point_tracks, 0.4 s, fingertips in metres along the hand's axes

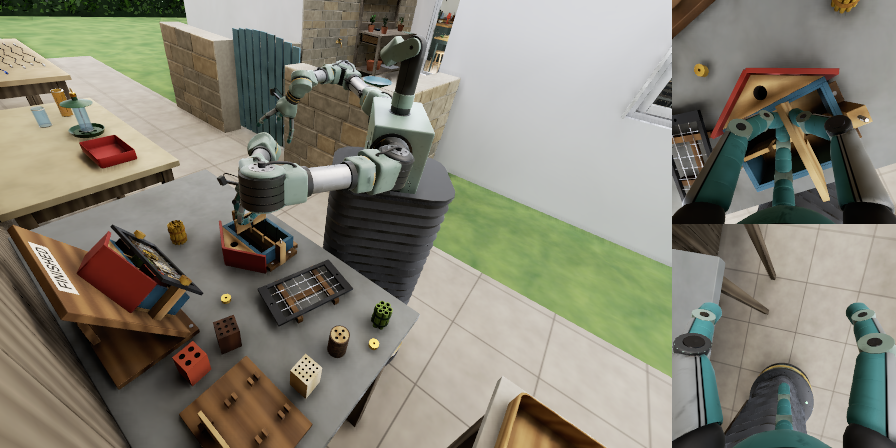R -265 -426 1333, -55 55 63, 74 -3 67, 142, tips 0 -82 147, 71 41 147, -71 41 147. L -296 -12 951, -38 86 34, -76 -50 42, 2, tips 0 14 146, 5 -4 145, -5 -4 146. Base. Camera 738, 11 -77 -63
0: (287.3, 104.8, 1.258)
1: (258.4, 123.0, 1.279)
2: (290.5, 129.7, 1.388)
3 thumb: (0.000, -0.082, 0.147)
4 index: (0.071, 0.041, 0.147)
5 middle: (-0.071, 0.041, 0.147)
10: (251.9, 184.9, 0.911)
11: (238.8, 217.6, 0.956)
12: (243.2, 221.0, 0.947)
13 thumb: (0.000, 0.014, 0.146)
14 index: (0.005, -0.004, 0.145)
15 middle: (-0.005, -0.004, 0.146)
base: (0.000, 0.000, 0.000)

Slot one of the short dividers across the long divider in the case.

10: (252.3, 185.8, 0.914)
11: (237.5, 217.0, 0.963)
12: (245.4, 223.2, 0.946)
13 thumb: (0.000, -0.008, 0.133)
14 index: (-0.019, 0.011, 0.124)
15 middle: (0.020, 0.012, 0.123)
